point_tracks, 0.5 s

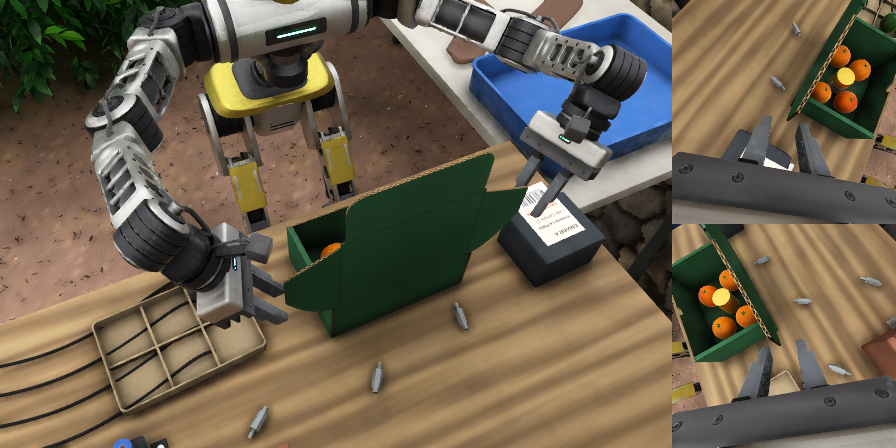R -78 102 785, 55 43 71, 14 80 -59, 30. L 282 -33 894, -43 80 42, -69 -59 42, 30. Camera 1724, 2 -60 -80
0: (209.8, 266.4, 0.699)
1: (272.9, 285.2, 0.800)
2: (276.0, 318.8, 0.770)
10: (574.4, 129.7, 0.844)
11: (512.5, 190.8, 0.904)
12: (540.5, 210.1, 0.883)

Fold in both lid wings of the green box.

0: (229.3, 254.7, 0.714)
1: (288.7, 278.5, 0.810)
2: (292.0, 298.8, 0.792)
10: (554.4, 133.9, 0.843)
11: (497.4, 196.7, 0.901)
12: (513.5, 209.1, 0.888)
